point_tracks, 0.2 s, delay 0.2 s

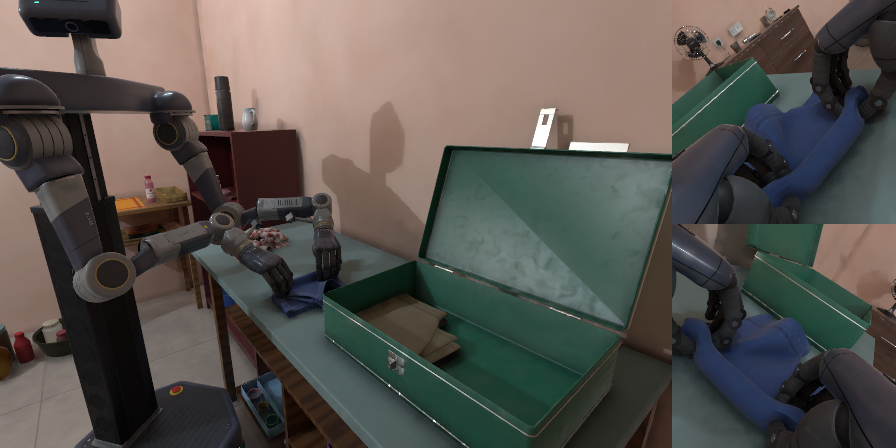R -144 173 958, 38 89 25, 78 -16 -61, 13, tips 17 38 121, 21 65 123, 4 68 124, -13 67 122, -28 69 109. L -45 150 1027, -1 100 0, -15 0 99, 14, tips 17 -39 120, 21 -66 124, 4 -69 124, -13 -69 122, -28 -71 109. Base. Camera 450, -3 -96 -28
0: (262.8, 248.4, 0.927)
1: (277.7, 287.3, 0.968)
2: (286.1, 286.7, 0.948)
3: (0.017, 0.038, 0.121)
4: (0.021, 0.065, 0.123)
5: (0.004, 0.068, 0.124)
6: (-0.013, 0.067, 0.122)
7: (-0.028, 0.069, 0.109)
10: (319.9, 233.4, 1.027)
11: (319.0, 273.8, 1.044)
12: (320.2, 275.5, 1.011)
13: (0.017, -0.039, 0.120)
14: (0.021, -0.066, 0.124)
15: (0.004, -0.069, 0.124)
16: (-0.013, -0.069, 0.122)
17: (-0.028, -0.071, 0.109)
base: (0.000, 0.000, 0.000)

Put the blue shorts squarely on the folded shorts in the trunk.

0: (262.2, 249.4, 0.930)
1: (279.4, 288.3, 0.965)
2: (287.0, 287.0, 0.946)
3: (0.016, 0.037, 0.122)
4: (0.021, 0.062, 0.124)
5: (0.004, 0.065, 0.124)
6: (-0.013, 0.063, 0.122)
7: (-0.028, 0.065, 0.109)
10: (320.1, 234.0, 1.031)
11: (319.4, 275.0, 1.039)
12: (320.5, 276.0, 1.008)
13: (0.016, -0.037, 0.122)
14: (0.021, -0.063, 0.123)
15: (0.004, -0.066, 0.124)
16: (-0.013, -0.064, 0.122)
17: (-0.027, -0.065, 0.109)
